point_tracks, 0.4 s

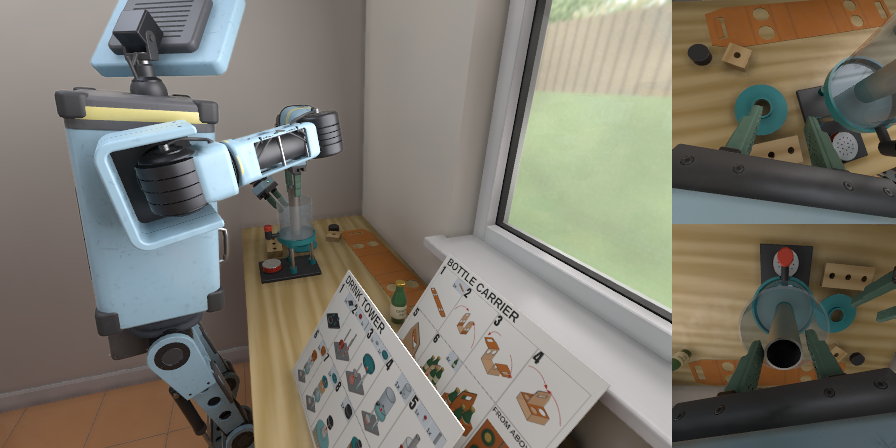R -139 -110 1133, 1 92 39, -52 -33 79, 51. L -202 -65 1309, 64 74 20, -16 39 -91, 51. Base. Camera 641, -1 -92 -40
0: (290.4, 153.2, 1.086)
1: (297.3, 192.5, 1.105)
2: (288.3, 187.0, 1.161)
10: (260.1, 181.7, 1.285)
11: (278.8, 209.1, 1.276)
12: (284.5, 202.7, 1.341)
base: (0.000, 0.000, 0.000)

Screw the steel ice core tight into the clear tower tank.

0: (290.4, 153.0, 1.086)
1: (303.3, 189.9, 1.127)
2: (282.4, 189.3, 1.137)
